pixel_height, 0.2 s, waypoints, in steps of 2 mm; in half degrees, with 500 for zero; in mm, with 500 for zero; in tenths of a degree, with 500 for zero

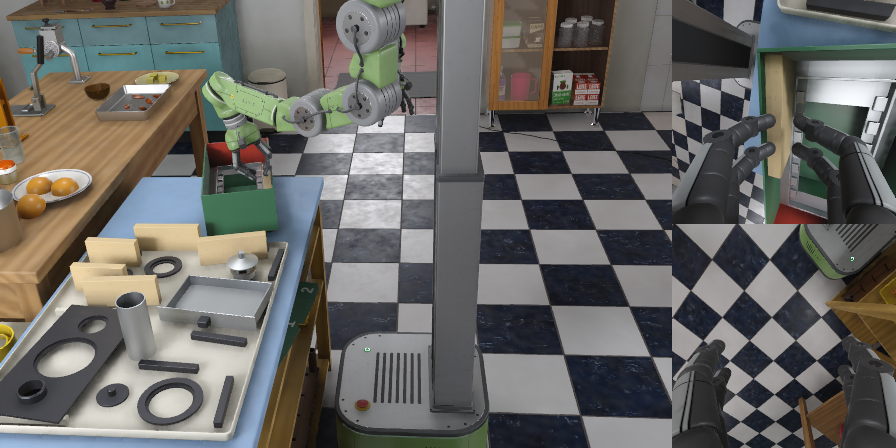R 146 875 2288, 0 100 0, -76 0 -65, 126, tips 18 -74 147, 18 74 147, -18 74 147, -18 -74 147. L -256 825 1784, 29 96 4, -95 29 -12, 19, tips 18 17 146, 18 -17 146, -18 -17 146, -18 18 146. Base. Camera 1756, -3 49 87, 100 5 0

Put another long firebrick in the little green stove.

R392115441i500500500m500500500r500500500 L258170466499500500505t500502501i500497501m500497501r500502501 B500500500
